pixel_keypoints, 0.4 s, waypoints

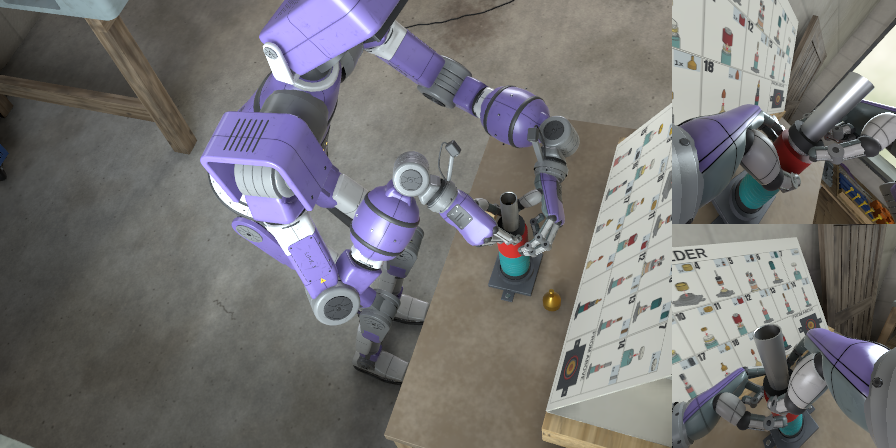R 328 5 1529, 76 14 63, 32 76 -56, 31, tips 16 14 124, 15 75 125, 6 45 62, -10 43 56. L 348 24 1573, -71 68 19, -48 -67 56, 54, tips 15 -13 124, 24 -82 125, 7 -82 125, -10 -42 56. Base. Camera 1527, -23 -52 -82

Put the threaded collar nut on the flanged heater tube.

R630489499664485501678520499t500498500i500501500m500500500r500500500 L723454500667501497686533503t502476496i499512499m500513498r500500500 B500500500
